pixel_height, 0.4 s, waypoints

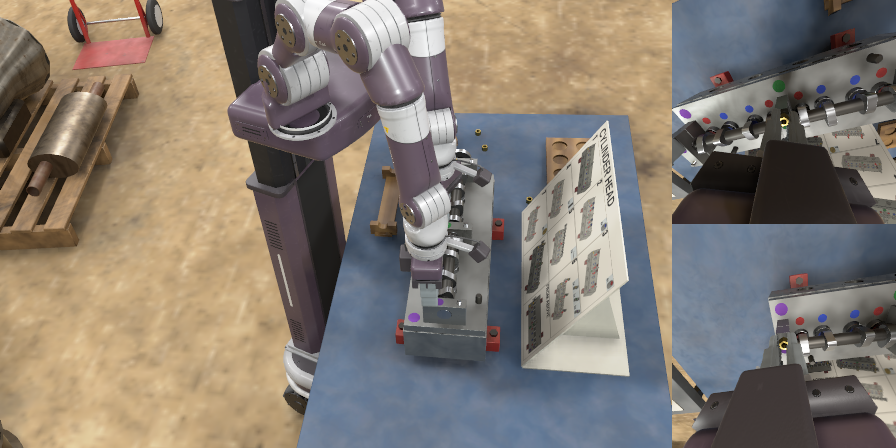R 46 1009 842, 1 100 0, 13 0 99, 12. L 81 1009 1033, 1 100 0, 62 0 79, 12. Base. Camera 1196, -8 69 72, 99 12 0

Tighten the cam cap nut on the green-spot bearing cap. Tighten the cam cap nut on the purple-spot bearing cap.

R428294187500509501515 L438217188500509500515 B500501500
